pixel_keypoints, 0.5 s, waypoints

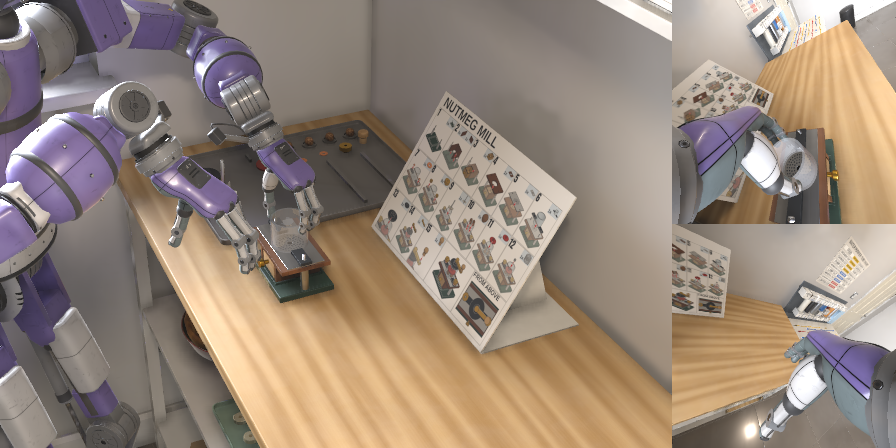R -167 32 1451, 0 85 53, 93 19 -30, 96, tips 15 -12 123, 21 106 124, 4 106 125, -13 107 122. L -83 -9 1884, -1 85 52, -81 -32 50, 60, tips 16 -9 124, 24 -83 125, 6 -84 125, -10 -43 56. Base. Camera 1120, 0 -84 -54

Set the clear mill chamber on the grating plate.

R372420500340522500416546500 L451401501432478503474503499t500508500i500490500m500492500r500501503 B500500500
